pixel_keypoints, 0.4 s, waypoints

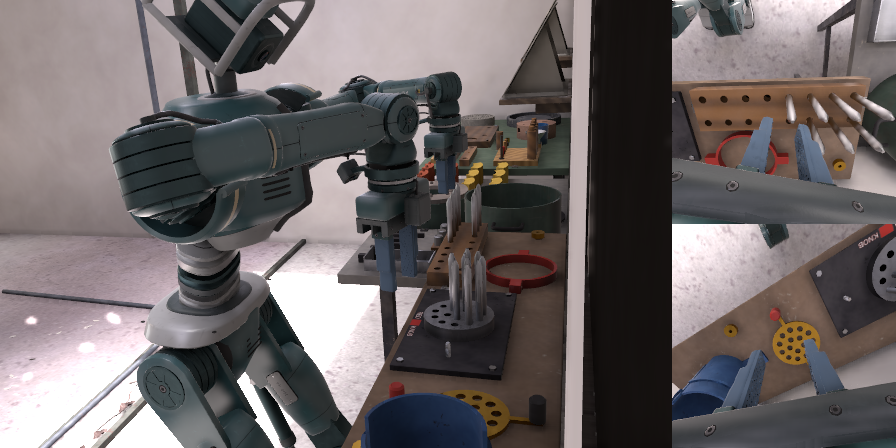R 84 67 894, 9 95 30, 58 -30 76, 44. L 239 -83 1447, 9 95 31, 54 -31 78, 26. Base. Camera 540, -8 -95 -30

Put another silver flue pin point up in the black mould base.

R556444500 L607384516613460516605469517 B500500500
